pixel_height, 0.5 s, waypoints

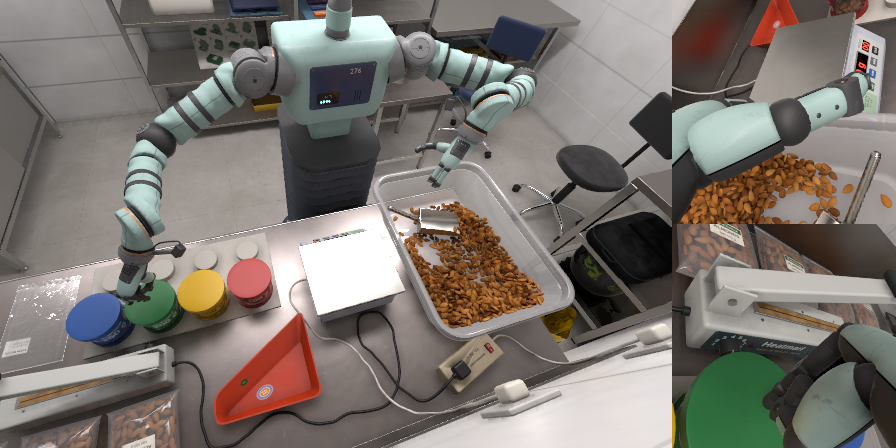R -389 709 260, 1 100 0, -46 0 -89, 0, tips 18 37 67, 14 41 105, 5 37 63. L 304 571 569, -10 96 25, 44 -18 88, 26, tips 85 -31 68, 19 -68 88, 4 -71 93. Base. Camera 838, 6 82 56, 100 -7 0

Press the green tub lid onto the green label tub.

R149302094501500501500t500500500i500500500m500500500 L435172266500501501501t500500500i500500500m500500501 B500501500
